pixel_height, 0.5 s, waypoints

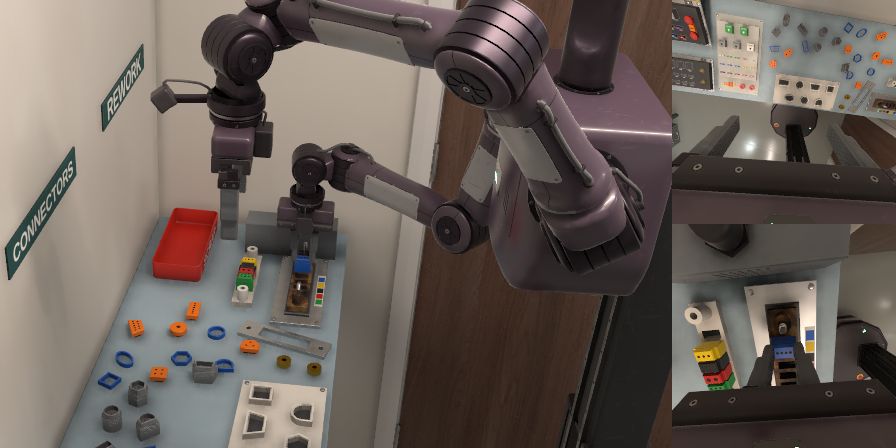R 12 1074 1696, 0 100 0, 100 0 -6, 25. L -84 617 1081, 0 100 0, 1 0 100, 110. Base. Camera 1138, 4 51 86, 100 -7 0

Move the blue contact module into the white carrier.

R303243090500500500475 L233205522 B500500500
